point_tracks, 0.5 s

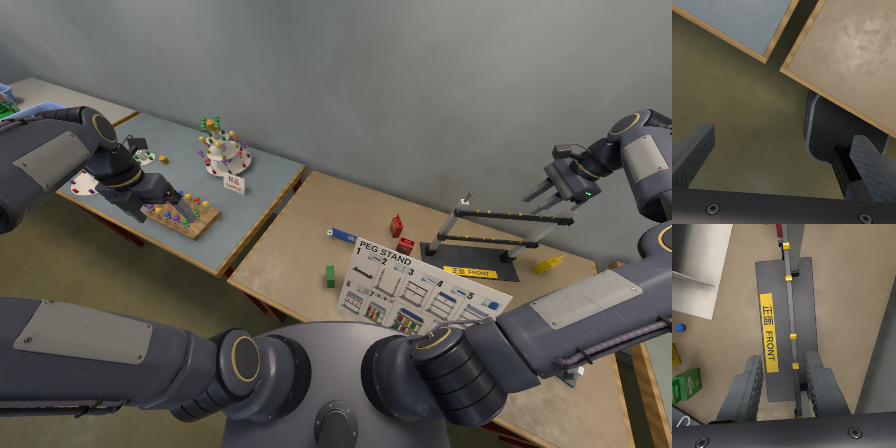R 535 -55 612, -26 54 80, 10 -81 58, 34. L -410 -16 539, 0 58 81, 100 0 0, 110. Base. Head 0 54. Camera 831, 0 -58 -81
0: (580.8, 171.1, 0.516)
1: (534.9, 210.7, 0.596)
2: (526.9, 195.7, 0.628)
10: (126.7, 179.2, 0.441)
11: (191.4, 216.2, 0.539)
12: (137.5, 216.1, 0.539)
base: (0.000, 0.000, 0.000)
head: (0.002, 0.950)

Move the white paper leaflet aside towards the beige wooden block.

0: (600.1, 159.7, 0.467)
1: (548.2, 206.1, 0.544)
2: (537.0, 187.1, 0.581)
10: (126.4, 179.3, 0.441)
11: (191.3, 216.3, 0.539)
12: (137.3, 216.2, 0.539)
head: (0.003, 0.950)
